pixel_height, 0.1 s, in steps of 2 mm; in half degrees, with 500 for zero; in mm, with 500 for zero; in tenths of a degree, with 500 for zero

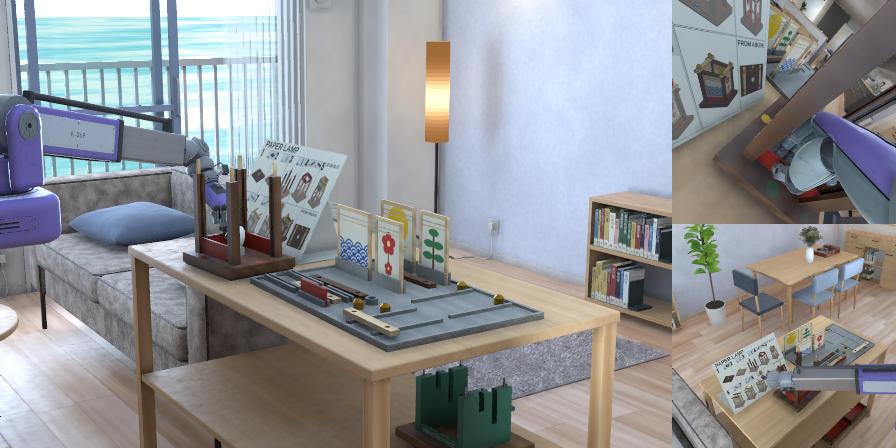R -276 551 2477, 2 100 0, 69 -2 -73, 3, tips 15 38 122, 24 57 121, 6 55 123, -8 29 68, -17 31 60. Base. Camera 1399, 0 21 98, 100 1 0

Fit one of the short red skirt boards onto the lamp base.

R228233424500500500498t500501499i500499500m500498499r500500499l501500501 B500500500
